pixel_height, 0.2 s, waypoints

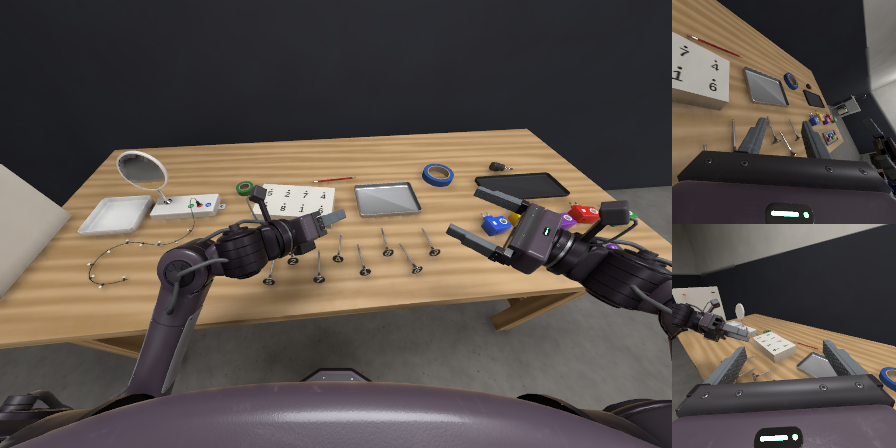R 245 304 278, -74 7 67, 67 -5 74, 110. L -12 379 327, 66 36 66, 68 -67 -31, 50. Camera 569, 0 78 63, 100 0 0

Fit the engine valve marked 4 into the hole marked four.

R468210265500500500500 L360241140489498530500
